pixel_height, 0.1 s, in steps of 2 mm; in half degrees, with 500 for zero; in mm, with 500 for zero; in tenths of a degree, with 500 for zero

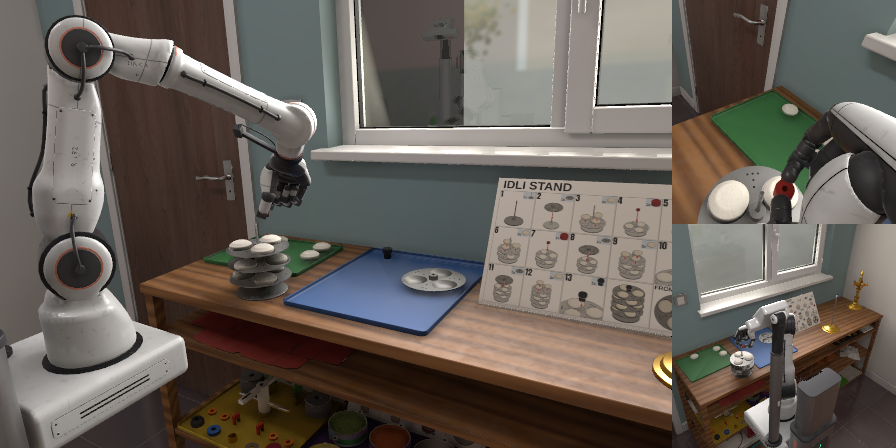R -196 297 1236, -38 93 4, 9 0 100, 6, tips 25 47 154, 25 85 156, 9 64 89, -14 61 80, -31 60 73. Base. Camera 1312, -1 25 97, 100 6 0

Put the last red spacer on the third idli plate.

R261217507500500500494t500506497i501493497m500500501r500500500l501500501 B500500500
